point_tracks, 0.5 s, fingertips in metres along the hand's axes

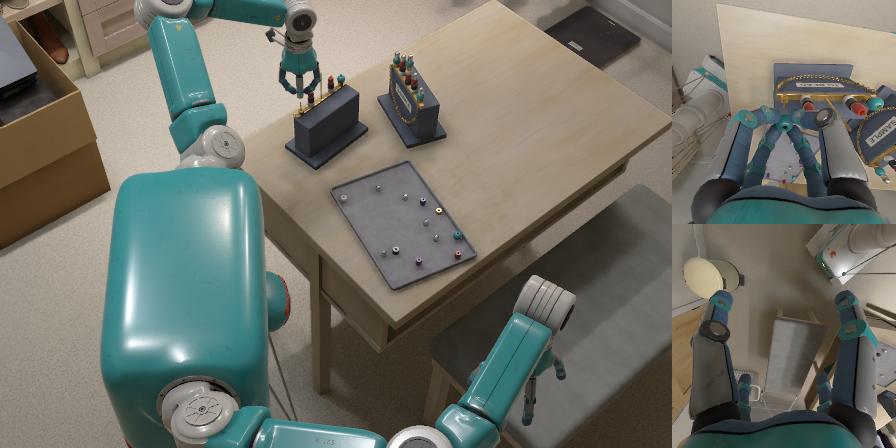R 292 247 1351, -1 62 79, -8 -78 61, 126, tips 0 -73 123, 72 0 123, 0 72 123, -72 0 123. L -82 -307 1910, -1 62 78, -3 -78 62, 14, tips 0 15 123, 14 0 123, 0 -13 123, -14 0 123. Base. Camera 1514, 1 -62 -79
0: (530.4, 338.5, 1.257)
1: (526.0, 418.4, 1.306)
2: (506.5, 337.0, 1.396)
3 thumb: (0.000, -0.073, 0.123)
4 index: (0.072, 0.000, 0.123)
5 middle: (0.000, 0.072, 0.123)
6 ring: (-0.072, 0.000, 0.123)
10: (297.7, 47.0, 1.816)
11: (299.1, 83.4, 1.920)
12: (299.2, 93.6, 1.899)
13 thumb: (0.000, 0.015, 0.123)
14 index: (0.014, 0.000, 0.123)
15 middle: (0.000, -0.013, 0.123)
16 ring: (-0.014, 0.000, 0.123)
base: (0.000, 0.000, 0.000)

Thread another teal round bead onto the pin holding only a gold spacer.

0: (530.5, 338.5, 1.257)
1: (526.1, 418.4, 1.306)
2: (506.6, 337.1, 1.396)
10: (298.3, 54.2, 1.830)
11: (299.7, 92.0, 1.930)
12: (299.7, 98.0, 1.918)
13 thumb: (0.000, 0.006, 0.118)
14 index: (0.002, 0.002, 0.117)
15 middle: (-0.001, -0.001, 0.116)
16 ring: (-0.001, 0.002, 0.116)
